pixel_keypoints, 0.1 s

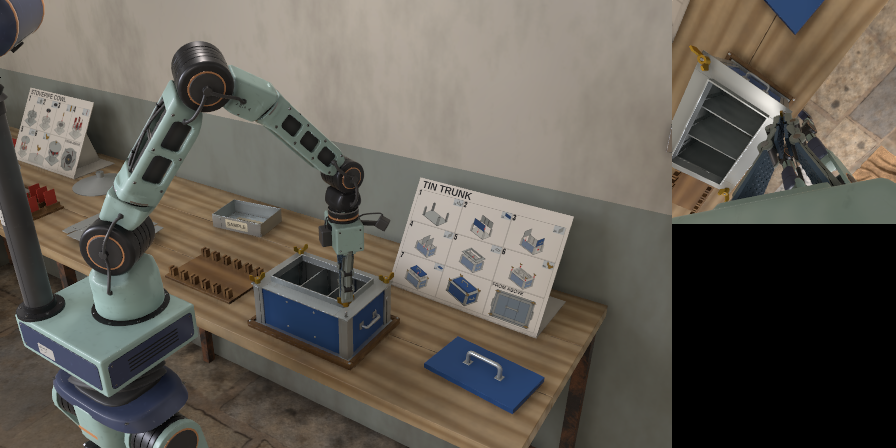R 22 148 1437, 3 89 45, 26 43 -86, 3. Base. Camera 972, -3 -89 -45

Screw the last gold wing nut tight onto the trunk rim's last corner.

R507530500507599498510604502 B500500500
